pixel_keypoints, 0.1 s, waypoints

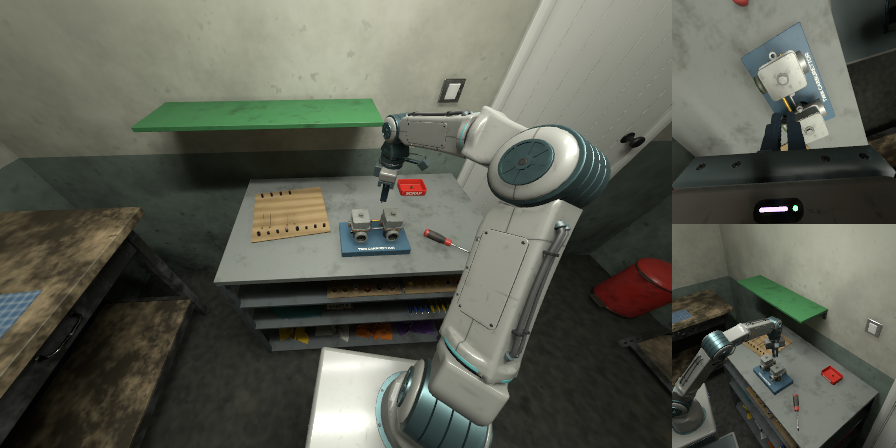R 159 -91 737, -2 69 72, -33 68 -65, 7. Camera 672, 0 -69 -72

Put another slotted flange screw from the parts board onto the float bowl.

R578422513568467507569471515
